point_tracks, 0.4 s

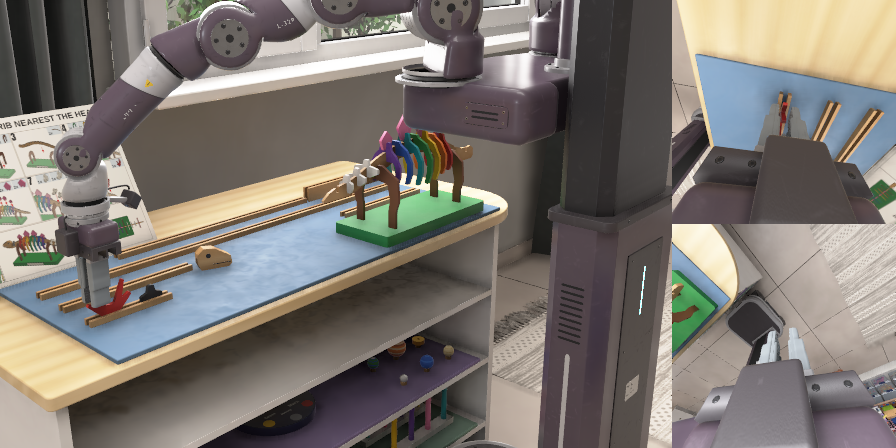R 532 -303 1751, 2 95 31, 95 -11 29, 16. L -366 109 1256, 1 95 31, -72 -21 66, 16. Base. Camera 1280, -2 -95 -31
0: (589.5, 22.5, 1.713)
1: (577.7, 80.9, 1.745)
2: (592.5, 79.8, 1.756)
10: (86.3, 219.7, 1.218)
11: (88.7, 291.5, 1.268)
12: (101.1, 297.7, 1.244)
base: (0.000, 0.000, 0.000)

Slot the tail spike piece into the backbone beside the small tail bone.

0: (589.5, 22.4, 1.713)
1: (577.7, 80.9, 1.745)
2: (592.5, 79.8, 1.756)
10: (86.2, 220.0, 1.218)
11: (91.3, 293.1, 1.262)
12: (98.2, 296.6, 1.249)
